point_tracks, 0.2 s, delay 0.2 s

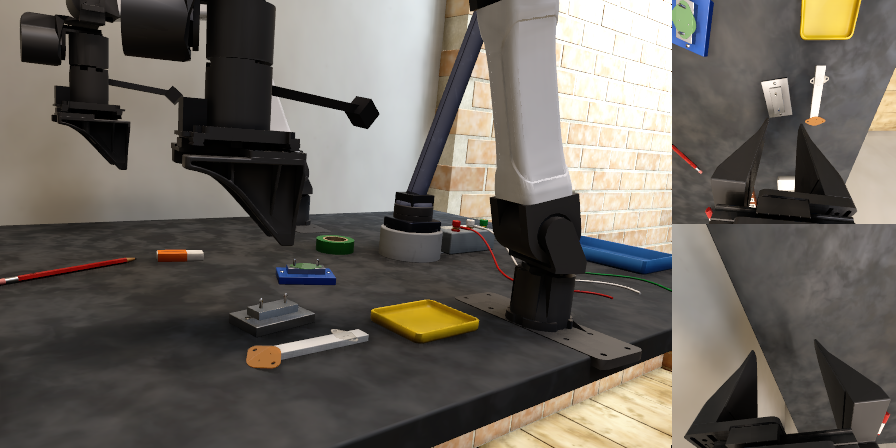R -365 -107 894, -8 98 18, 53 20 -83, 75. L -52 4 500, -7 98 17, 40 18 -90, 39. Camera 1040, 7 -98 -17
0: (117.6, 85.6, 0.872)
1: (112.1, 156.6, 0.933)
2: (122.9, 162.1, 0.855)
10: (286.0, 96.7, 0.480)
11: (289.3, 234.0, 0.474)
12: (269.9, 222.1, 0.527)

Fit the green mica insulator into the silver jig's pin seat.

10: (299.3, 113.8, 0.568)
11: (298.6, 229.8, 0.560)
12: (286.8, 220.3, 0.615)
